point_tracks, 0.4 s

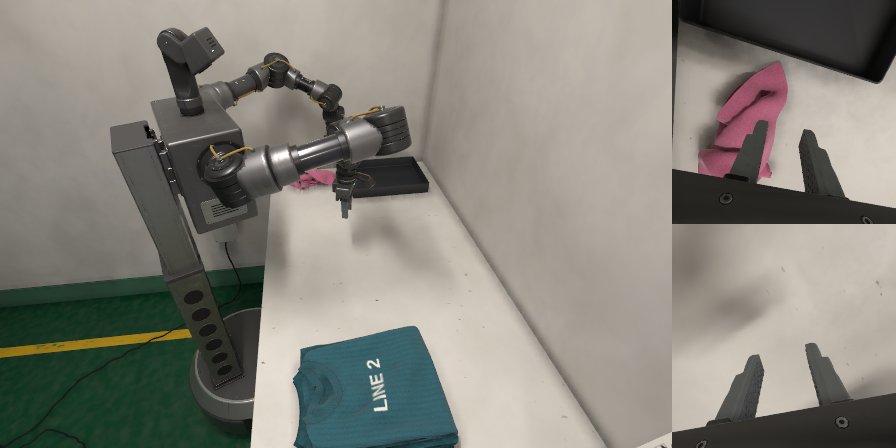R 37 -47 1195, 3 79 61, -26 60 -76, 42. L -5 -294 1566, 2 79 61, 17 60 -78, 32. Base. Camera 875, -3 -79 -61
0: (345.5, 179.4, 1.121)
1: (347.9, 204.5, 1.218)
2: (343.7, 214.7, 1.171)
10: (333.2, 132.9, 1.493)
11: (334.9, 160.7, 1.545)
12: (333.0, 155.5, 1.586)
base: (0.000, 0.000, 0.000)

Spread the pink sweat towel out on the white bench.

0: (346.0, 178.4, 1.118)
1: (349.5, 203.9, 1.213)
2: (342.9, 213.5, 1.170)
10: (335.5, 131.9, 1.507)
11: (336.9, 159.5, 1.560)
12: (335.6, 154.3, 1.601)
